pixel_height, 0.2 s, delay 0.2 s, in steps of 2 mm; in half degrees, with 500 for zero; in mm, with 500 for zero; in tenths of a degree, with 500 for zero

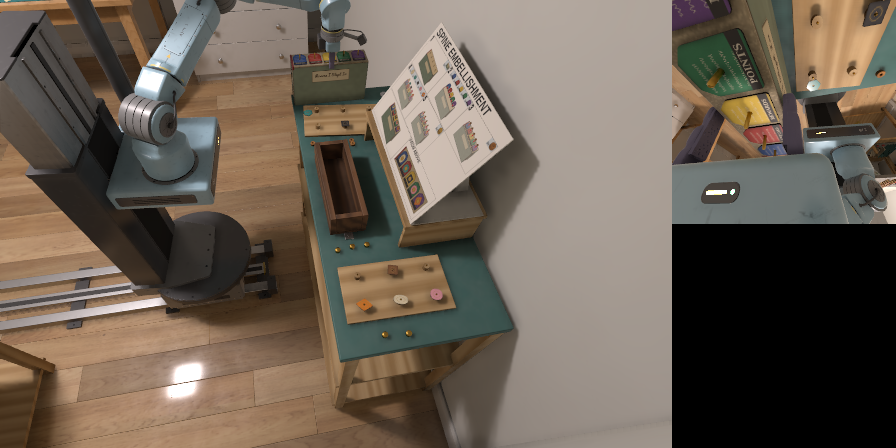R 12 716 1094, 0 100 0, 18 0 -98, 72. Base. Camera 1670, 3 83 55, 100 -4 0

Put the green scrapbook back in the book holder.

R330070463 B500500500
